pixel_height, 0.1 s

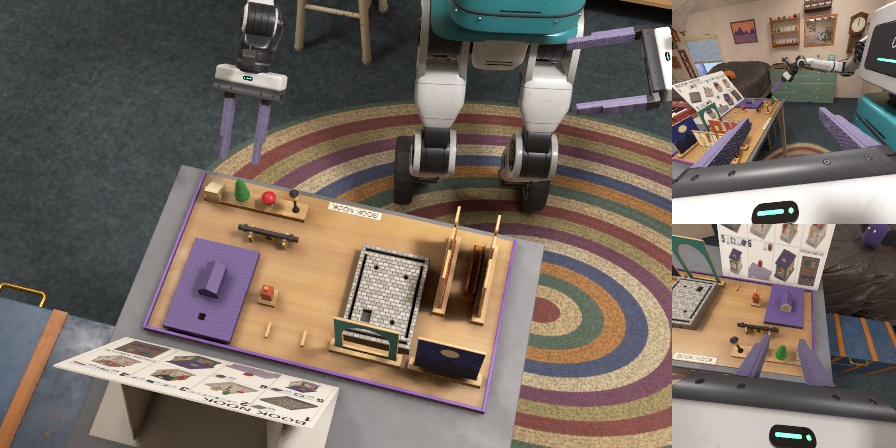R -213 1401 910, -18 67 -72, -97 0 25, 52. L 413 1254 978, -98 21 1, -1 -7 100, 128. Base. Camera 1550, -2 88 48, 100 2 0

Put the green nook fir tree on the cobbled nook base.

R237163130499501500500 L577075296500500500500
